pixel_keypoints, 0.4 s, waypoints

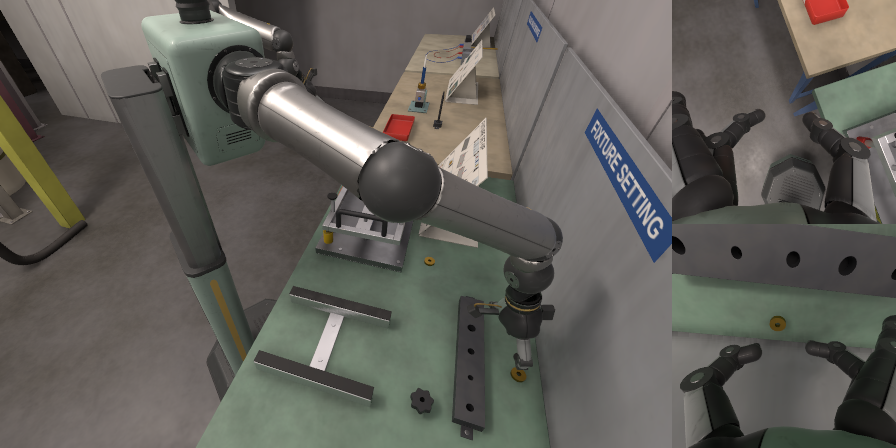R 388 265 713, 21 78 59, 15 -62 77, 46, tips 0 -33 129, 23 103 129, 0 30 131, -23 102 129. L -75 -481 1358, 41 32 85, 75 41 -52, 44, tips 0 31 145, 23 -102 129, 0 -30 147, -23 -100 132. Base. Camera 772, -2 -75 -66

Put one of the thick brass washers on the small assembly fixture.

R681628500679702496670657503t500500500i500500500m500500500r500500500 L467297501t500500500i500500500m500500500r500496496 B500492506
